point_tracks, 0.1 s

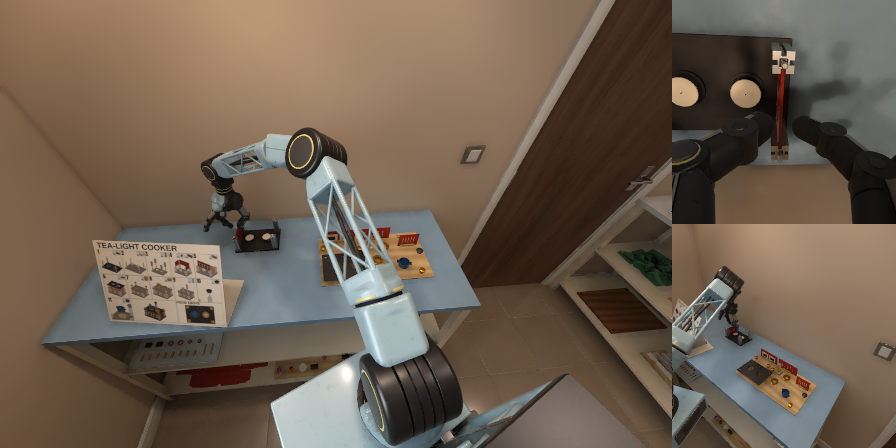R -434 0 1082, -7 71 70, -99 1 -11, 15, tips 0 -21 175, 30 108 169, 0 17 178, -30 110 169. Base. Camera 1758, 0 -71 -70
0: (227.2, 201.4, 0.998)
1: (237.7, 223.0, 1.084)
2: (229.3, 223.0, 1.080)
3: (0.000, -0.021, 0.175)
4: (0.030, 0.108, 0.169)
5: (0.000, 0.017, 0.178)
6: (-0.030, 0.110, 0.169)
base: (0.000, 0.000, 0.000)

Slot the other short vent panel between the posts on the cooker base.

0: (226.3, 199.2, 0.991)
1: (237.3, 221.1, 1.076)
2: (228.3, 221.2, 1.072)
4: (0.030, 0.120, 0.160)
5: (0.000, 0.019, 0.178)
6: (-0.030, 0.118, 0.162)
